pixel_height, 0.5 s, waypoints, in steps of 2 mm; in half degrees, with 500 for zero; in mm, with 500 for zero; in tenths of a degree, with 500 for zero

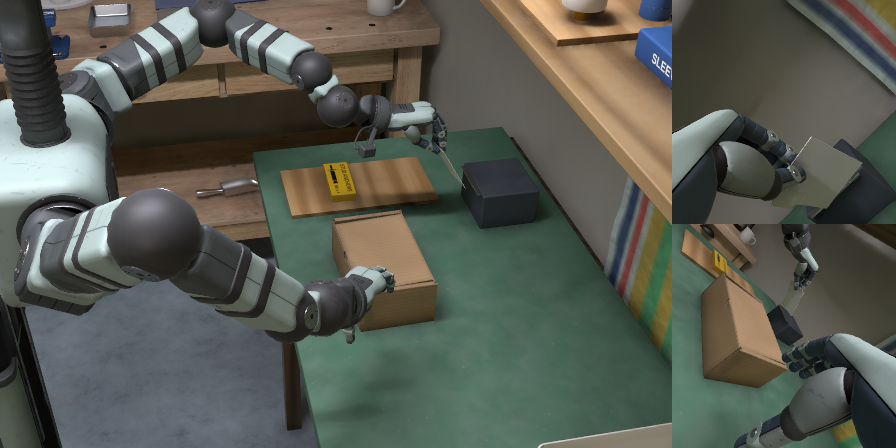R 39 859 962, 16 93 32, 42 -36 83, 80, tips 13 -7 104, 18 86 105, 3 85 105, -10 86 102. L 181 809 1338, 55 83 10, -81 56 -17, 0, tips 13 -34 104, 17 -43 105, 3 -42 105, -11 -38 102. Base. Camera 1835, 0 59 81, 100 0 0

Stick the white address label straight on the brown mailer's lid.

R363309488500500500501t500500500i500500500m500500500r500500500 L411179513501501497500t501487495i499508497m501504498r500500500 B500500500
